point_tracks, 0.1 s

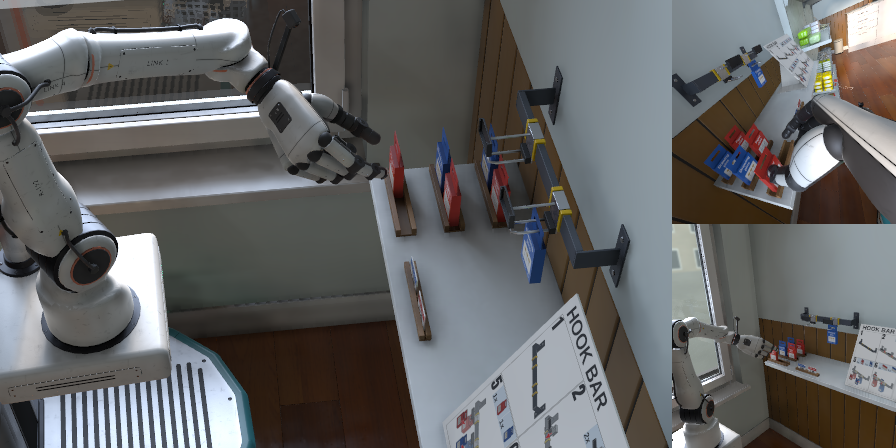R 60 -114 1716, 83 33 45, 10 71 -70, 38, tips 22 25 176, 21 108 178, 9 62 105, -14 57 94, -31 55 85. Base. Camera 2085, -1 -69 -72
0: (310.0, 125.2, 1.662)
1: (370.0, 140.9, 1.736)
2: (374.4, 164.7, 1.696)
3: (0.022, 0.025, 0.176)
4: (0.021, 0.108, 0.178)
5: (0.009, 0.062, 0.105)
6: (-0.014, 0.057, 0.094)
7: (-0.031, 0.055, 0.085)
base: (0.000, 0.000, 0.000)

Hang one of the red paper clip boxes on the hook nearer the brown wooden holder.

0: (306.1, 124.2, 1.684)
1: (364.8, 139.5, 1.760)
2: (369.5, 163.2, 1.720)
6: (-0.014, 0.057, 0.093)
7: (-0.030, 0.055, 0.085)
